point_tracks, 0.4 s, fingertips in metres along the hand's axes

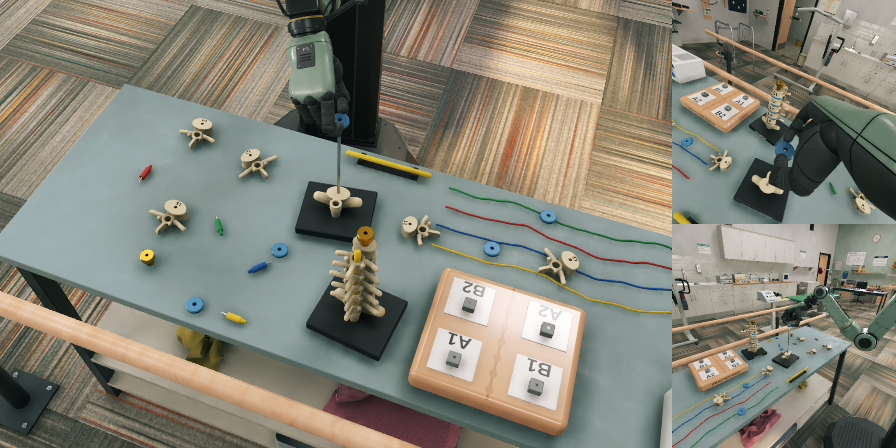R 8 -179 1171, 33 63 70, -18 77 -61, 14, tips 23 33 129, 23 77 131, 8 54 76, -14 52 68. Base. Camera 1097, 1 -59 -81
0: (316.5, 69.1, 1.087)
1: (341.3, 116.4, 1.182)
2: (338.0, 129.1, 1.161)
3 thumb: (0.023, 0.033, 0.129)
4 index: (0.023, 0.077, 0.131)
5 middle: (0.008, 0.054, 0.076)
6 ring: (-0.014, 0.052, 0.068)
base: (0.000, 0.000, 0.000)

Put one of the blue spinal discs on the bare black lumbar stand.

0: (316.0, 76.5, 1.098)
1: (340.0, 125.3, 1.188)
2: (338.0, 132.9, 1.176)
3 thumb: (0.022, 0.034, 0.127)
4 index: (0.024, 0.071, 0.130)
5 middle: (0.008, 0.054, 0.078)
6 ring: (-0.014, 0.051, 0.070)
